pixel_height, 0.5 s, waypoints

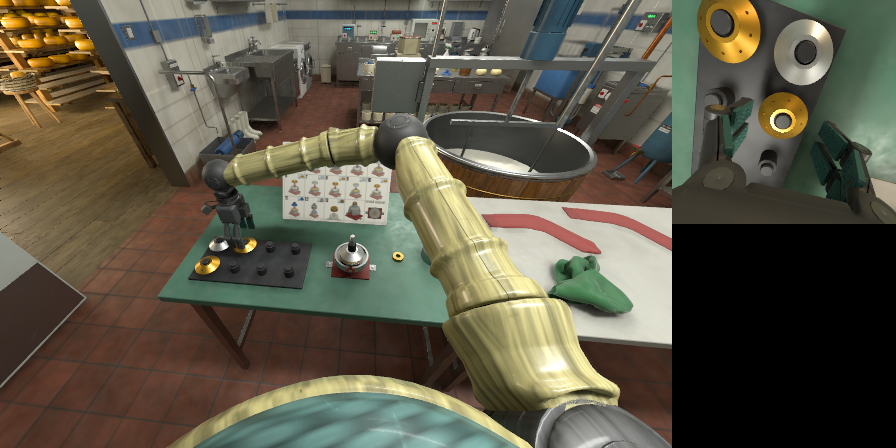R -319 579 577, 0 100 0, 9 0 100, 84. Head -16 42. Camera 653, 0 68 74, 100 0 0

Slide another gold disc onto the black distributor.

R244242036
